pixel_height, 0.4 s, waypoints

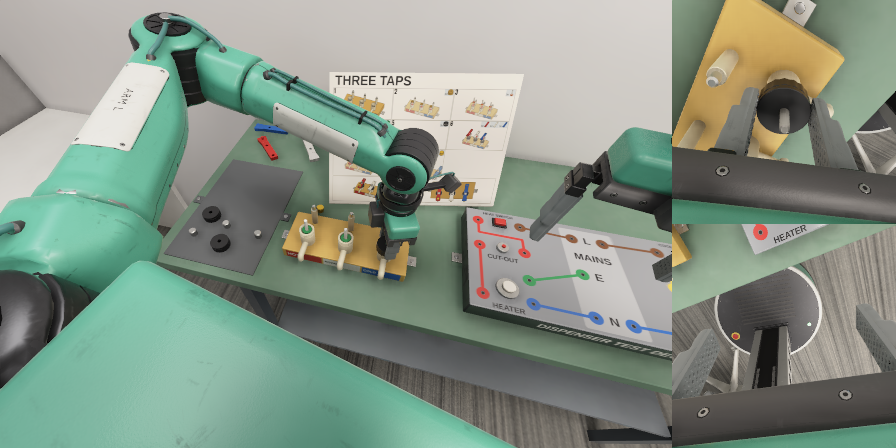R 285 256 166, 0 100 0, 90 0 -43, 110. L 102 469 314, 0 100 0, 10 0 -99, 40. Base. Head 25 52. Camera 544, 0 79 61, 100 0 0

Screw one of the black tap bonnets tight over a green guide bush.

R600246288500500500500 L386242075500609500496 B500500500
